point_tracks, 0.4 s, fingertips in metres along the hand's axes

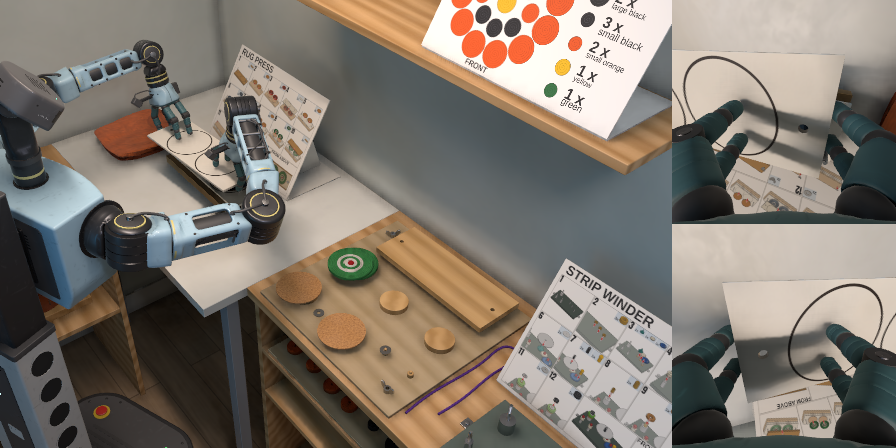R -263 -134 1936, -19 59 79, -66 -67 34, 80, tips 19 -49 131, 19 47 132, -19 46 131, -19 -50 131. L -445 -258 2089, 23 87 44, -65 -20 73, 77, tips 19 47 131, 19 -46 131, -19 -46 131, -19 48 131. Base. Camera 1257, 1 -78 -63
0: (236.2, 138.8, 1.841)
1: (244.1, 183.2, 1.919)
2: (220.2, 157.9, 1.953)
3 thumb: (0.019, -0.049, 0.131)
4 index: (0.019, 0.047, 0.132)
5 middle: (-0.019, 0.046, 0.131)
6 ring: (-0.019, -0.050, 0.131)
10: (159.7, 88.3, 2.037)
11: (165.6, 127.6, 2.125)
12: (182.8, 131.4, 2.054)
13 thumb: (0.019, 0.047, 0.131)
14 index: (0.019, -0.046, 0.131)
15 middle: (-0.019, -0.046, 0.131)
16 ring: (-0.019, 0.048, 0.131)
base: (0.000, 0.000, 0.000)

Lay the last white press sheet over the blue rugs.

0: (236.0, 138.8, 1.841)
1: (243.7, 183.0, 1.918)
2: (220.3, 158.2, 1.952)
3 thumb: (0.019, -0.047, 0.131)
6 ring: (-0.019, -0.048, 0.131)
10: (159.7, 88.1, 2.035)
11: (165.9, 127.5, 2.122)
12: (182.6, 131.1, 2.053)
13 thumb: (0.019, 0.045, 0.131)
14 index: (0.019, -0.045, 0.131)
15 middle: (-0.019, -0.045, 0.131)
16 ring: (-0.019, 0.045, 0.131)
base: (0.067, 0.019, -0.063)
